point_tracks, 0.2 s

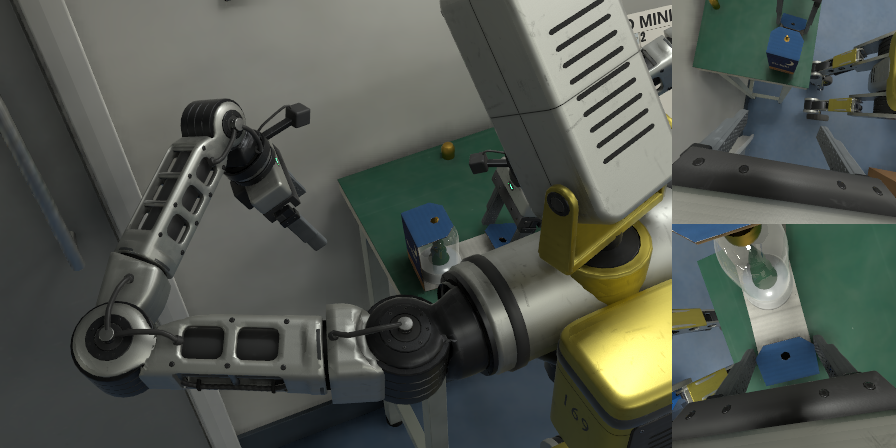R 261 21 1327, -24 73 64, -22 -68 70, 79. L -42 -13 1142, 50 50 70, 29 66 -69, 96. Base. Camera 1024, -12 -69 -71
0: (527.4, 178.8, 1.250)
1: (509.8, 258.5, 1.292)
2: (487.8, 215.3, 1.362)
10: (254.7, 165.1, 1.058)
11: (316.4, 242.3, 1.102)
12: (293.8, 186.6, 1.182)
base: (0.000, 0.000, 0.000)

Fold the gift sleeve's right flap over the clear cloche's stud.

0: (525.8, 165.1, 1.230)
1: (505.1, 245.9, 1.272)
2: (483.6, 203.9, 1.339)
10: (254.8, 165.3, 1.058)
11: (316.6, 242.6, 1.102)
12: (293.8, 186.6, 1.182)
